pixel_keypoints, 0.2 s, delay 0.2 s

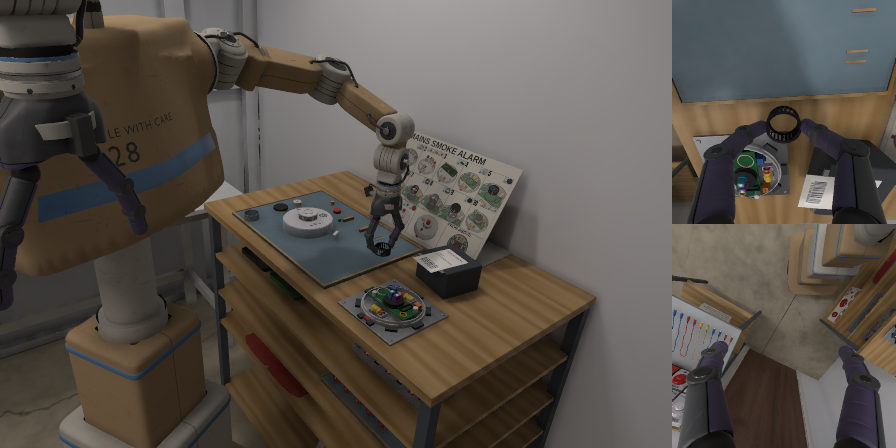R -236 27 463, -5 89 45, 43 -39 81, 126, tips 0 -74 146, 0 74 147. L 121 55 1296, -4 89 45, 81 -24 54, 36, tips 0 26 146, 0 -26 146. Base. Camera 707, 5 -89 -45

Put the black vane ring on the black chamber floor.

R217352498i500500500 L560494404562558406549566410t500488497i500515495 B500500500
